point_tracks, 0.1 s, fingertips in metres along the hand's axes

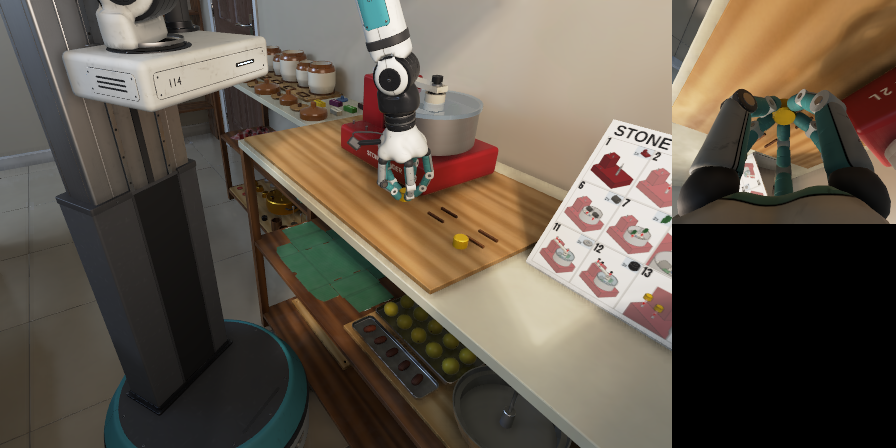R 150 -72 913, 16 80 57, 90 -36 25, 24, tips 0 -20 146, 19 -6 146, 12 16 146, -12 16 146, -18 -6 146. Base. Camera 1347, 0 -85 -53
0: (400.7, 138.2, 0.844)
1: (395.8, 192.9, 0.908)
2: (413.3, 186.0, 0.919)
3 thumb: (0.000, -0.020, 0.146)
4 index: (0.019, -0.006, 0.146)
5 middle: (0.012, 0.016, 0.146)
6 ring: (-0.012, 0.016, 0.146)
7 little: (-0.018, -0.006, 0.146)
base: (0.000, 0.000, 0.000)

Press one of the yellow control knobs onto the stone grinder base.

0: (390.3, 121.7, 0.878)
1: (388.9, 174.3, 0.944)
2: (399.8, 170.0, 0.952)
3 thumb: (0.000, -0.004, 0.138)
4 index: (-0.001, 0.000, 0.134)
5 middle: (-0.001, 0.000, 0.135)
6 ring: (0.001, -0.001, 0.134)
7 little: (0.000, 0.000, 0.135)
